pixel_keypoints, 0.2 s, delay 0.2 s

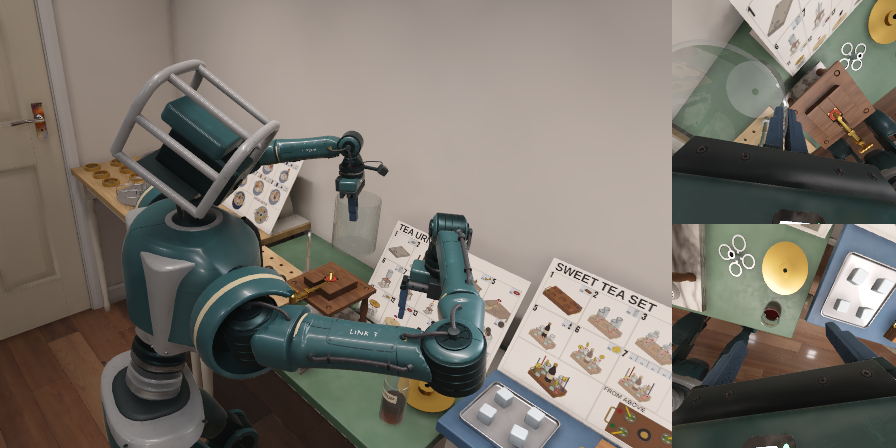R 196 196 1020, -7 89 46, 96 19 -22, 110. L 50 -23 1396, 5 91 41, -26 41 -88, 5. Base. Camera 907, 7 -89 -45

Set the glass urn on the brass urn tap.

R603567499562628500624651499 L510428425513493433513489428
